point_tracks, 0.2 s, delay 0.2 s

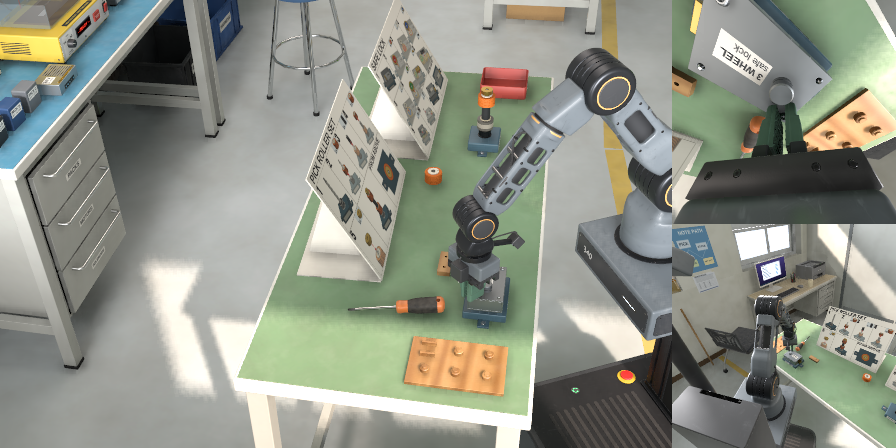R 279 137 1844, 6 78 62, 59 47 -66, 8. Base. Camera 2142, -5 -79 -61
0: (473.3, 244.8, 1.769)
1: (466.7, 286.3, 1.853)
2: (476.1, 293.4, 1.835)
base: (0.000, 0.000, 0.000)

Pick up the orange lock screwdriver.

0: (473.2, 244.8, 1.769)
1: (465.2, 284.0, 1.859)
2: (477.7, 295.9, 1.829)
